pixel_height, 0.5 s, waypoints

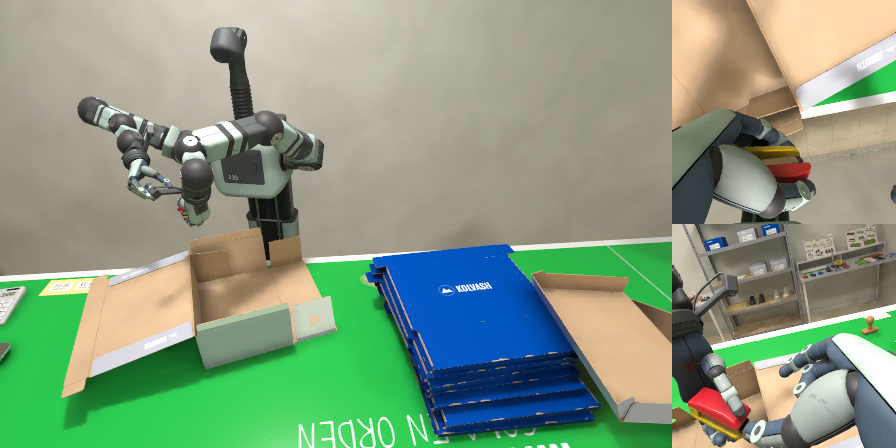R -455 450 897, 83 48 -29, -34 3 -94, 33, tips 12 8 105, 13 71 105, 5 37 63, -9 34 56. L -399 495 880, -65 28 71, -30 -95 10, 28, tips 14 -22 104, 18 -64 105, 3 -63 105, -11 -58 102. Base. Camera 766, -1 53 85, 100 1 0

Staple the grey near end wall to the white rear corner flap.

R178205279496504481501t500499500i500500500m500500500r500500500 L183209270500500500485t500490498i500504500m500504499r500499500 B500500500
